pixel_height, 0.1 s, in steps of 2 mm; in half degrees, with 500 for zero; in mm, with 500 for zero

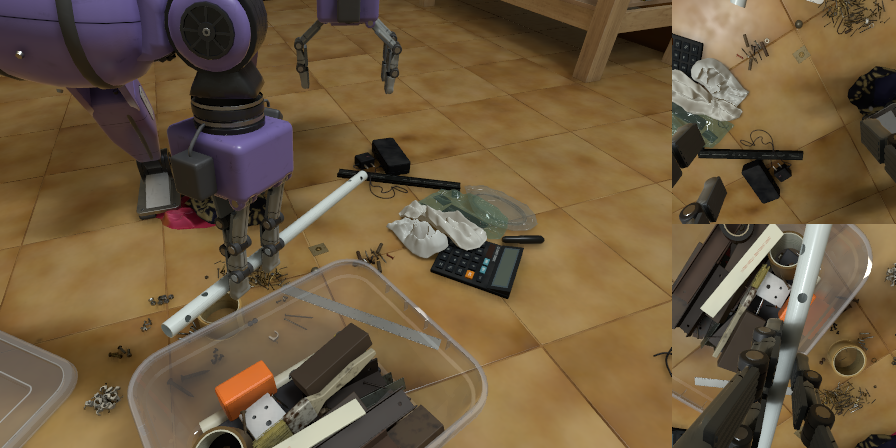R -108 339 343, -5 99 -11, -86 2 52, 15. L 13 279 707, -1 100 0, -100 -1 -2, 124. Camera 628, -1 64 77, 100 2 0

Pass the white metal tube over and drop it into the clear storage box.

R238266147496518501485 L347083174500500500503
